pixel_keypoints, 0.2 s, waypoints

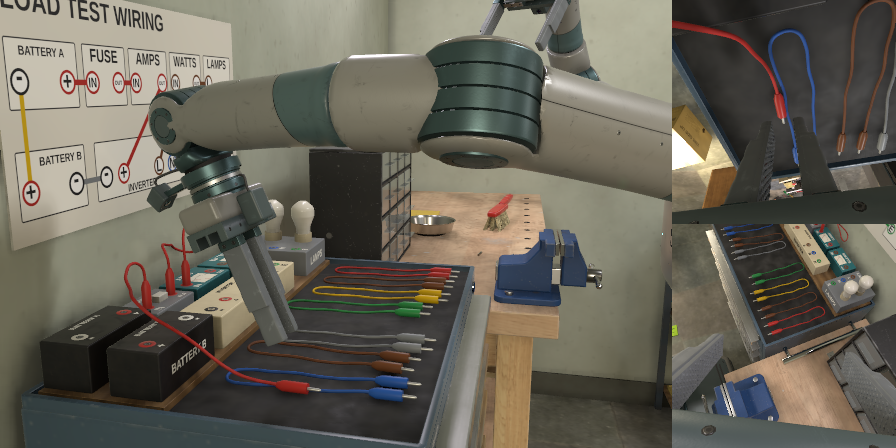R 347 -358 1323, -45 84 -28, -69 -13 71, 128. L -65 120 764, 39 92 6, 31 -19 93, 21. Base. Camera 344, -1 -98 -20

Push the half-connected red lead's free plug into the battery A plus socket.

R693165500 L402535499458663495446682494 B500500500
